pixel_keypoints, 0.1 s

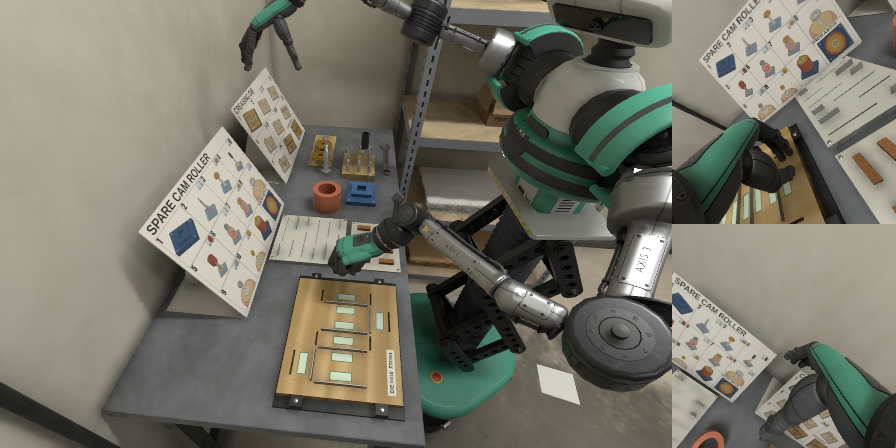R -149 -372 725, 0 74 67, -100 0 1, 96, tips 15 -12 123, 21 106 124, 4 106 125, -13 107 122, -28 104 102. L 27 110 741, -12 74 66, 99 15 2, 12, tips 15 -34 124, 24 -60 125, 7 -60 125, -10 -41 65, -22 -40 57. Base. Camera 657, 3 -73 -68

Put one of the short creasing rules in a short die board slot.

R428169500 L506489555507544549492540549t500500500i500500500m500500500r500500500l500500502 B500500500
